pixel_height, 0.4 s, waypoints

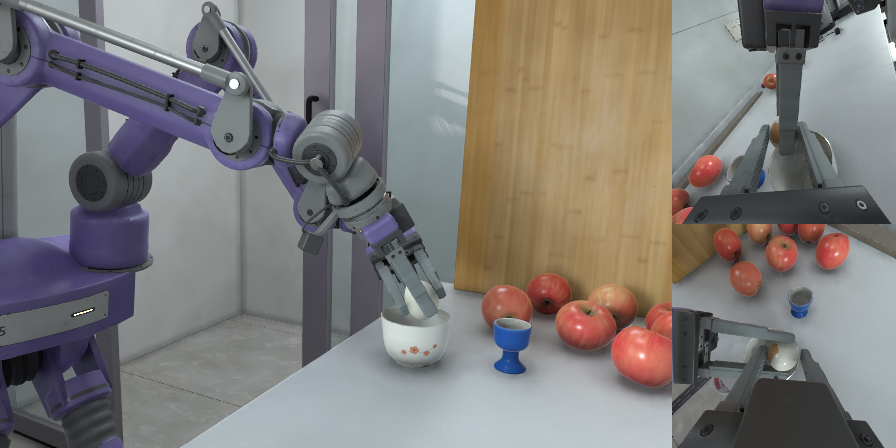R 114 221 753, 52 83 22, 20 14 -97, 49. L 115 221 756, 18 30 -94, -90 43 -3, 41. Camera 320, 0 16 99, 100 -2 0

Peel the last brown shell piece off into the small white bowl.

R420296098512491500495 L419296099500499499498
